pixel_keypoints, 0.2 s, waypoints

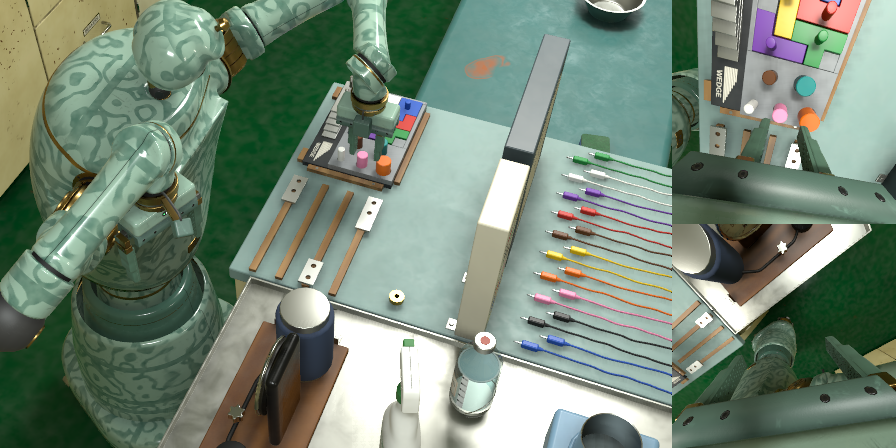R -258 40 1406, -3 65 76, -68 54 -50, 110. L 58 -144 1827, -3 64 76, 94 27 -20, 39. Base. Camera 1359, 2 -66 -75

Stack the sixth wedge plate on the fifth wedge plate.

R320457500361503500295575500 L536357482547432482518420483 B500500500
